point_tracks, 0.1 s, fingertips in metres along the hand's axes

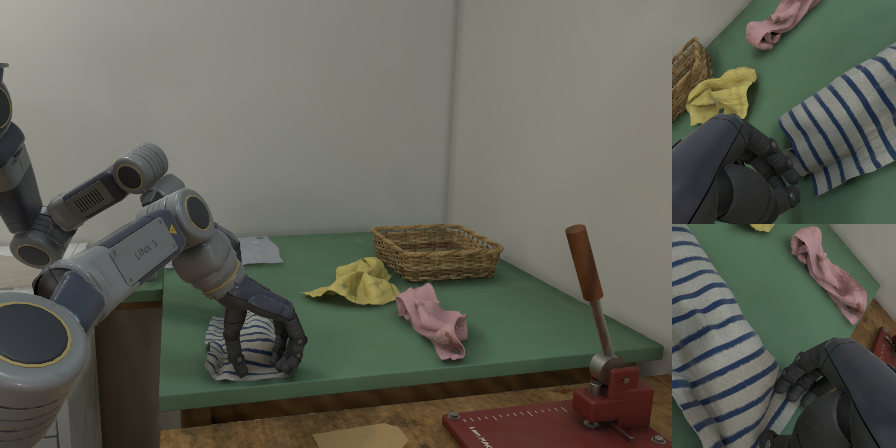R -102 187 853, -2 98 21, 84 -10 53, 36, tips 15 22 124, 21 72 126, 4 72 126, -12 73 122, -27 75 109. L -200 112 1064, -1 98 22, -99 3 -17, 0, tips 15 -41 124, 21 -55 125, 4 -54 125, -13 -52 122, -28 -50 109. Base. Camera 385, 2 -98 -21
0: (258.0, 276.4, 0.827)
1: (239.9, 366.4, 0.838)
2: (277.3, 357.5, 0.867)
3 thumb: (0.015, 0.022, 0.124)
4 index: (0.021, 0.072, 0.126)
5 middle: (0.004, 0.072, 0.126)
6 ring: (-0.012, 0.073, 0.122)
7 little: (-0.027, 0.075, 0.109)
10: (213.7, 220.0, 1.038)
11: (209.7, 290.1, 1.062)
12: (221.8, 289.6, 1.066)
13 thumb: (0.015, -0.041, 0.124)
14 index: (0.021, -0.055, 0.125)
15 middle: (0.004, -0.054, 0.125)
16 ring: (-0.013, -0.052, 0.122)
17 little: (-0.028, -0.050, 0.109)
base: (0.000, 0.000, 0.000)

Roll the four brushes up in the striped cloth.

0: (258.0, 276.3, 0.827)
1: (239.9, 366.4, 0.838)
2: (277.4, 357.4, 0.868)
10: (209.6, 223.5, 1.025)
11: (205.3, 294.3, 1.049)
12: (217.6, 294.0, 1.052)
13 thumb: (0.015, -0.046, 0.124)
14 index: (0.021, -0.051, 0.125)
15 middle: (0.004, -0.049, 0.125)
16 ring: (-0.013, -0.048, 0.122)
17 little: (-0.028, -0.049, 0.109)
